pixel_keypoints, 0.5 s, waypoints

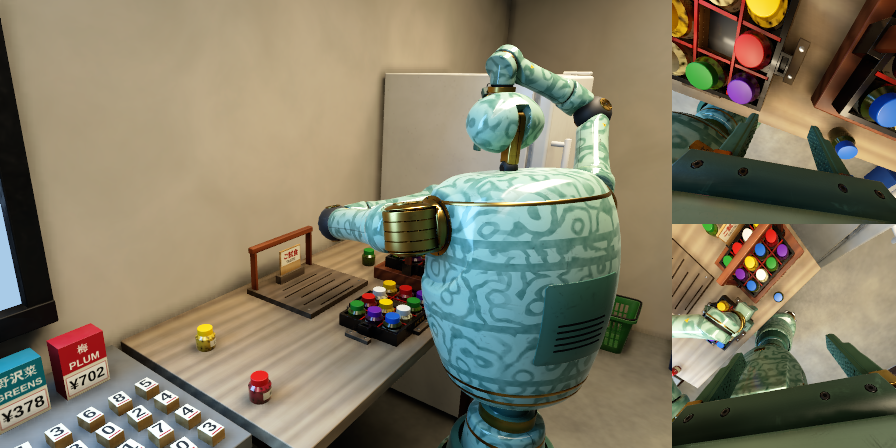R 431 -214 1296, -1 95 31, 92 -11 37, 110. L 291 139 1356, 8 97 23, 46 -24 85, 68. Base. Camera 642, 1 -95 -31

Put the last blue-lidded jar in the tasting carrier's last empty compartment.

R662313500638383500676379500 L634506561630553566629570566 B500500500
